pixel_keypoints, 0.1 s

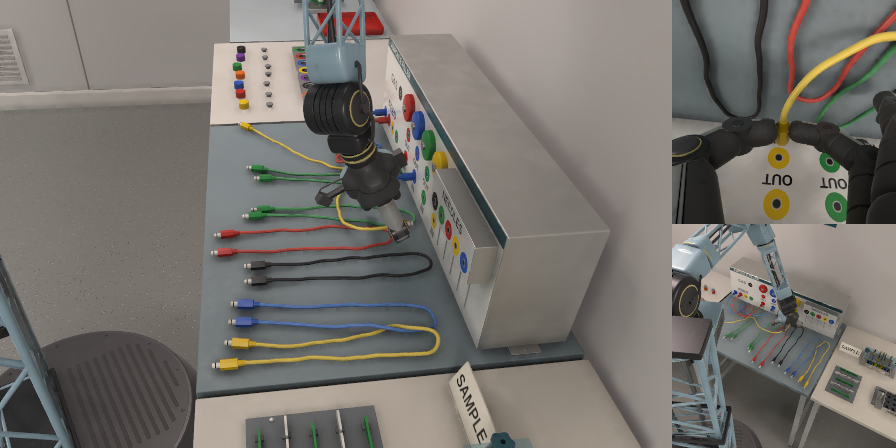R 110 4 1084, 39 66 65, -25 -60 76, 9, tips 0 -18 158, 30 98 175, 0 14 160, -30 91 178. Camera 1566, 3 -79 -62

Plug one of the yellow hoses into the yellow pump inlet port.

R536434500560507503556497497t500510494i500494502m500481488r500498501
